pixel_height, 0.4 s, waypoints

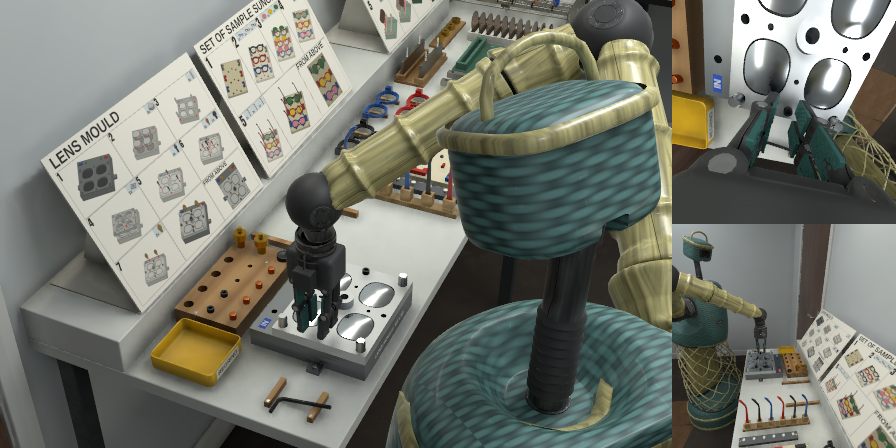R -35 1023 1144, 0 100 0, 89 0 -46, 24. Base. Camera 1115, 0 59 81, 100 1 0

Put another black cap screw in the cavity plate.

R279294101500425500497
